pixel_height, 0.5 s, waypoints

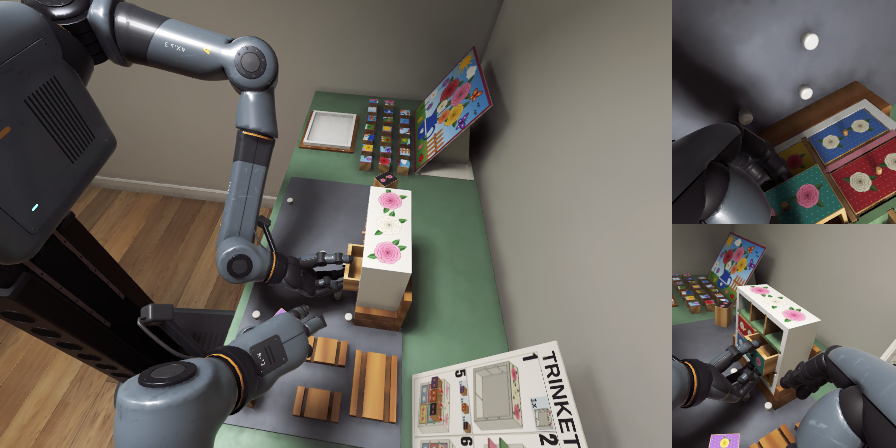R -84 479 183, -19 91 38, 89 0 45, 96, tips 17 -11 122, 29 103 124, 6 106 125, -13 40 67. L 33 579 360, 99 -14 10, -14 -99 2, 39, tips 16 -17 124, 26 -73 124, 6 -74 125, -14 -42 57. Base. Camera 719, 1 77 64, 100 -2 0

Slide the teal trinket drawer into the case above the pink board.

R273332240t501499500i500502499m500500500 L348267139500500500486t500495499i500502500m500503500r500501500 B500500500
